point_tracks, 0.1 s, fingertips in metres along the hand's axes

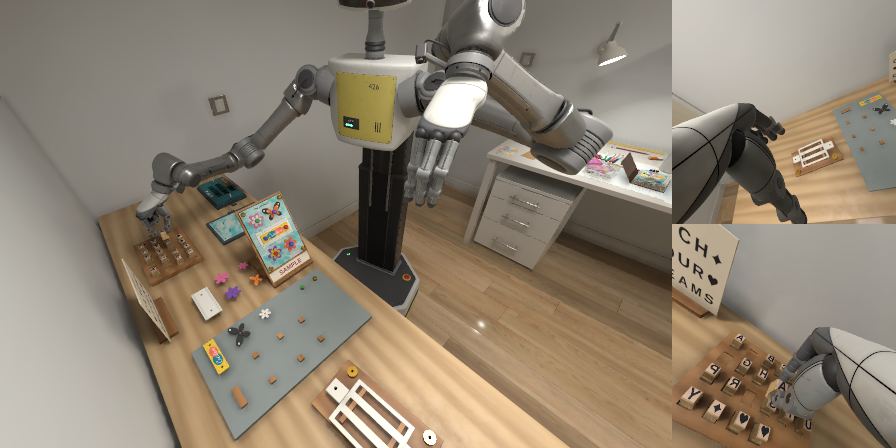R -609 26 980, 4 78 63, -76 43 -49, 3, tips 16 36 134, 17 64 136, 7 47 69, -11 45 61. L 151 -77 464, 4 78 63, 52 -55 65, 104, tips 9 10 133, 25 -112 135, 7 -113 135, -11 -113 131. Base. Camera 712, -4 -78 -63
0: (145.2, 202.2, 0.905)
1: (164.6, 229.0, 0.986)
2: (157.4, 232.0, 0.974)
3 thumb: (0.016, 0.036, 0.134)
4 index: (0.017, 0.064, 0.136)
5 middle: (0.007, 0.047, 0.069)
6 ring: (-0.011, 0.045, 0.061)
10: (440.3, 100.4, 0.389)
11: (436.9, 161.1, 0.504)
12: (413.4, 194.6, 0.424)
13 thumb: (0.009, 0.010, 0.133)
14 index: (0.025, -0.112, 0.135)
15 middle: (0.007, -0.113, 0.135)
16 ring: (-0.011, -0.113, 0.131)
base: (0.000, 0.000, 0.000)

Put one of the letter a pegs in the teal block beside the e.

0: (156.2, 192.8, 0.944)
1: (173.9, 219.3, 1.025)
2: (168.2, 221.7, 1.015)
3 thumb: (0.017, 0.048, 0.131)
4 index: (0.019, 0.052, 0.132)
5 middle: (0.007, 0.048, 0.068)
6 ring: (-0.011, 0.046, 0.060)
10: (440.2, 100.5, 0.389)
11: (436.9, 161.3, 0.504)
12: (413.4, 194.8, 0.424)
